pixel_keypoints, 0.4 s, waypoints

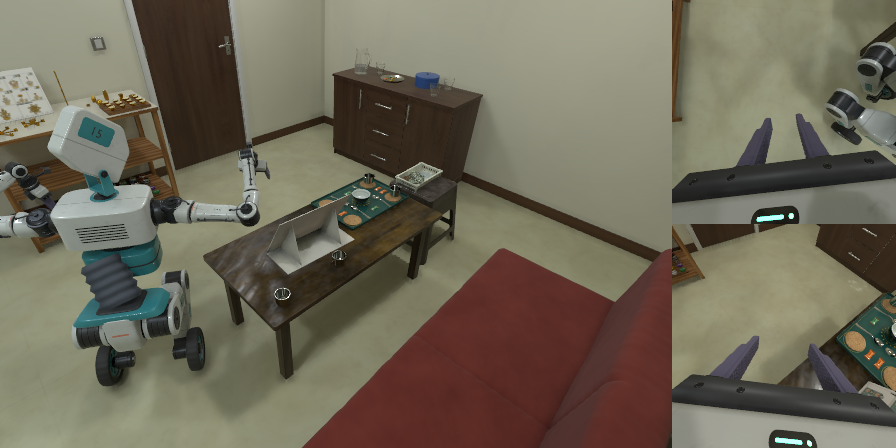R -398 -247 1954, 0 23 97, 100 3 -1, 92. L -1292 -56 1767, 12 65 75, 84 33 -42, 45. Base. Camera 1245, 2 -81 -59

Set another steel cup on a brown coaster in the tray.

R434412448432424455453429444 L205453500 B500500500
